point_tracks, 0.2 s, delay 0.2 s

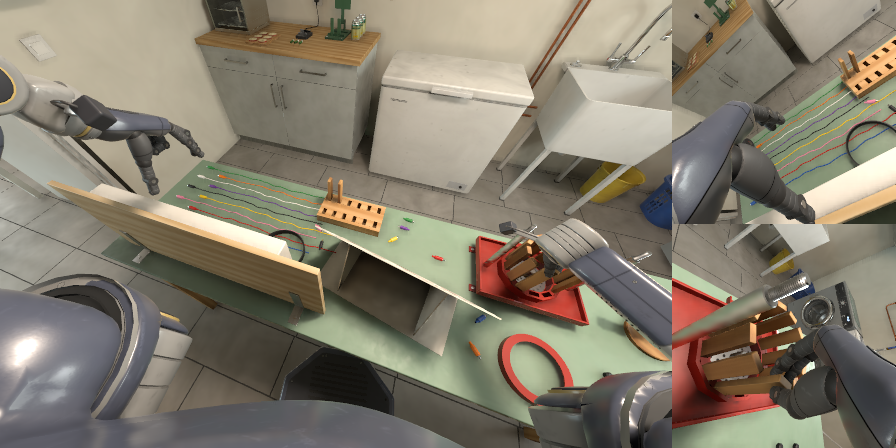R 544 116 564, 29 73 61, 76 -57 32, 6, tips 15 35 124, 24 56 126, 5 57 125, -10 43 55, -22 41 50. L -319 -110 447, 0 59 81, -33 77 -56, 96, tips 15 12 123, 23 -106 124, 6 -106 125, -10 -40 66, -21 -39 60. Base. Camera 1470, 0 -59 -81
0: (567.1, 235.7, 0.491)
1: (548.4, 272.3, 0.560)
2: (553.0, 265.7, 0.569)
3: (0.015, 0.035, 0.124)
4: (0.024, 0.056, 0.126)
5: (0.005, 0.057, 0.125)
6: (-0.010, 0.043, 0.055)
7: (-0.022, 0.041, 0.050)
10: (130.7, 107.2, 0.349)
11: (152.6, 187.5, 0.414)
12: (194.8, 150.7, 0.479)
13: (0.015, 0.012, 0.123)
14: (0.023, -0.106, 0.124)
15: (0.006, -0.106, 0.125)
16: (-0.010, -0.040, 0.066)
17: (-0.021, -0.039, 0.060)
base: (0.000, 0.000, 0.000)

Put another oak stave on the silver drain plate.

0: (566.1, 235.6, 0.492)
1: (548.1, 271.3, 0.563)
2: (551.7, 266.3, 0.569)
3: (0.019, 0.061, 0.114)
4: (0.021, 0.041, 0.119)
5: (0.005, 0.047, 0.119)
6: (-0.010, 0.044, 0.055)
7: (-0.021, 0.041, 0.051)
10: (130.8, 107.2, 0.349)
11: (152.6, 187.5, 0.414)
12: (194.8, 150.7, 0.479)
